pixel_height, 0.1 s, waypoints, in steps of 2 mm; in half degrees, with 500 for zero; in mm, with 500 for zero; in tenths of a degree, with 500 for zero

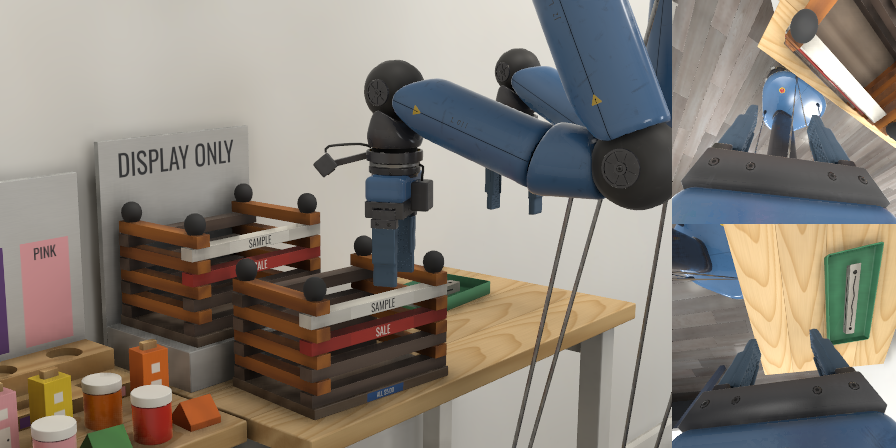R 300 319 1770, 0 100 0, -77 0 63, 70. L 72 316 1300, 0 100 0, 32 0 95, 70. Base. Camera 1323, 0 19 98, 100 1 0

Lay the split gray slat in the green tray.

done
